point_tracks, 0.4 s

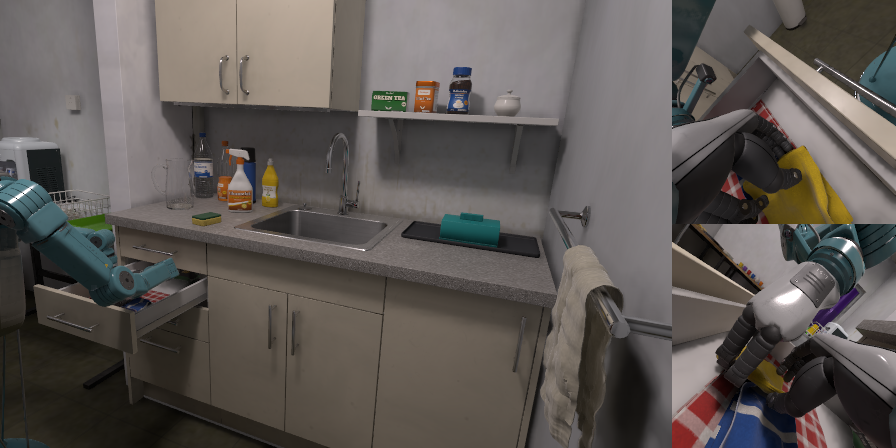R -766 259 1486, -48 80 35, -80 -56 19, 29, tips 15 25 124, 21 69 125, 4 69 125. L -791 273 1426, -40 83 38, -84 -50 22, 28, tips 15 -25 124, 21 -69 125, 4 -68 125. Base. Camera 706, 5 -97 -25
0: (133.7, 269.2, 1.444)
1: (128.4, 298.6, 1.481)
2: (118.8, 290.5, 1.491)
3: (0.015, 0.025, 0.124)
4: (0.021, 0.069, 0.125)
5: (0.004, 0.069, 0.125)
10: (114.0, 274.4, 1.380)
11: (102.3, 297.7, 1.431)
12: (112.2, 305.3, 1.421)
13: (0.015, -0.025, 0.124)
14: (0.021, -0.069, 0.125)
15: (0.004, -0.068, 0.125)
base: (0.000, 0.000, 0.000)

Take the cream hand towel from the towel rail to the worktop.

0: (134.1, 267.0, 1.441)
1: (128.9, 296.5, 1.479)
2: (119.4, 288.5, 1.489)
10: (114.6, 272.4, 1.376)
11: (103.0, 295.8, 1.428)
12: (112.8, 303.4, 1.417)
14: (0.021, -0.068, 0.125)
